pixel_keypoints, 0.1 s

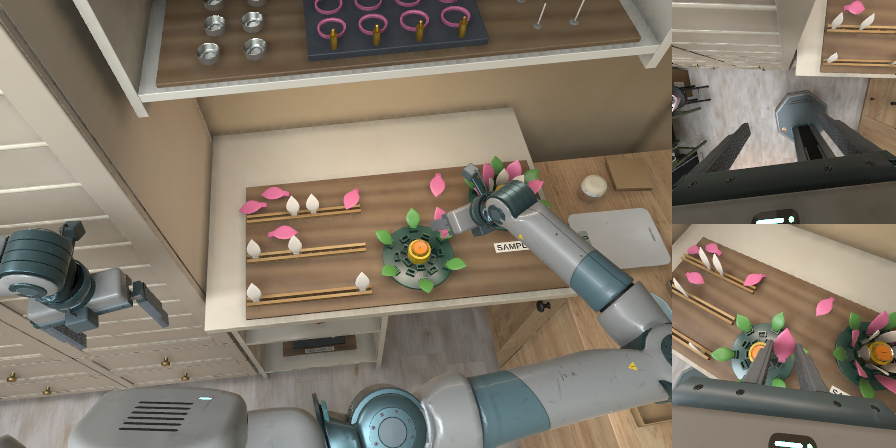R 250 -5 1143, -27 12 96, 89 -35 29, 39. L -363 179 837, 4 50 86, 96 -24 10, 128. Base. Camera 1120, -4 -50 -86

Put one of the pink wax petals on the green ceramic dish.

R605500515567498511584483509 L254617500330638500243673500 B500500500
